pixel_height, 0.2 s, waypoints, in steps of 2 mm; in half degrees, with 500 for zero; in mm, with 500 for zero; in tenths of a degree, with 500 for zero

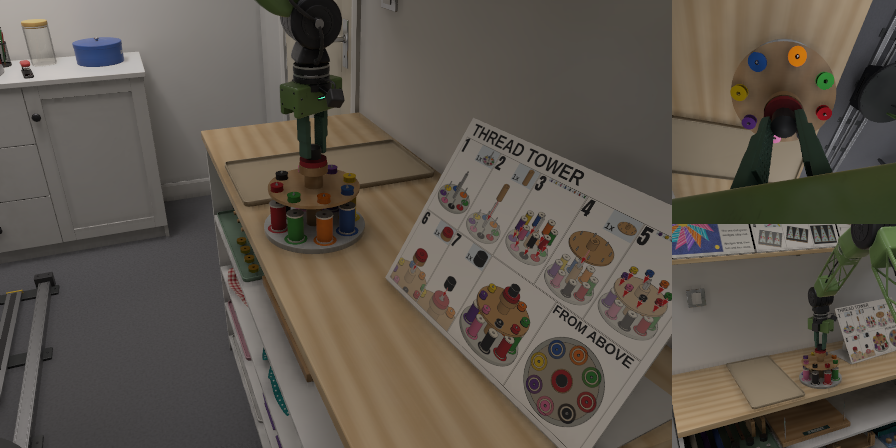R -43 393 982, 0 100 0, -69 0 -72, 28. Base. Camera 1369, 0 48 88, 100 0 0

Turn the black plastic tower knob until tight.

R312154488500575500472 B500499500
